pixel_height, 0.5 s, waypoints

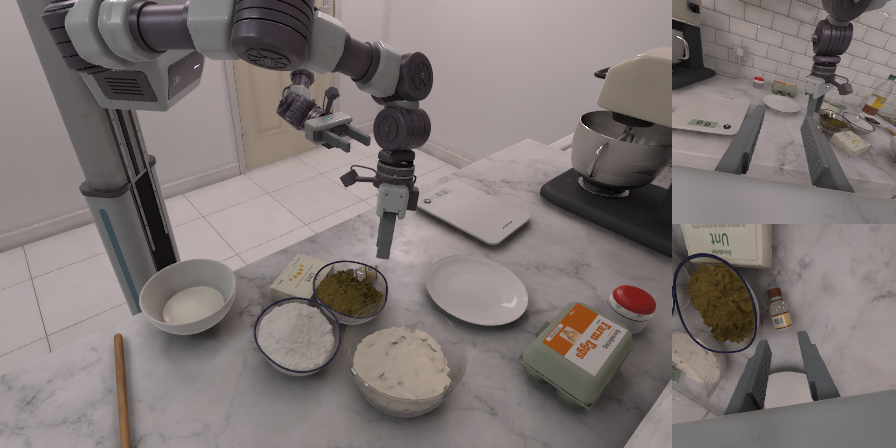R 90 484 584, -9 97 -23, 10 24 97, 35. L 54 392 852, 60 0 -80, -80 0 -60, 47. Camera 542, 1 58 81, 100 -1 0

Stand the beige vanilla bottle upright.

R377275009500498500500 L358143150500500500500
